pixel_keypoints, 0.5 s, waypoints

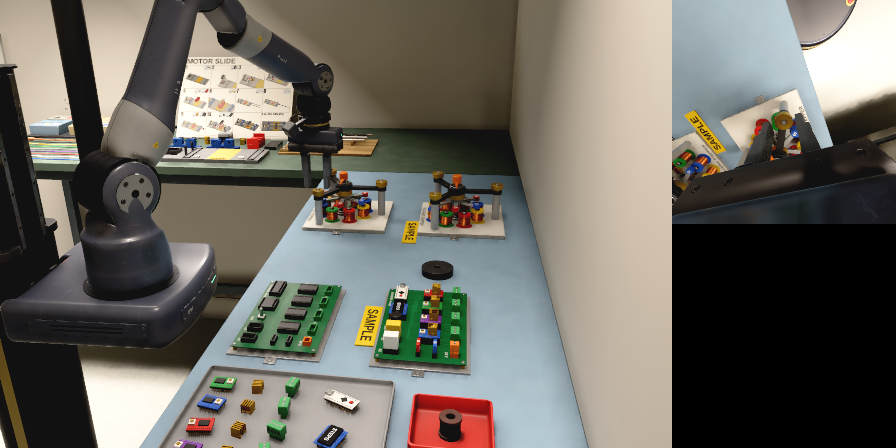R -41 -92 1407, 3 93 37, -95 -8 29, 33. Base. Camera 540, -3 -93 -37

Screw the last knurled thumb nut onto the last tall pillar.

R457307451487389463434394442 B500500500
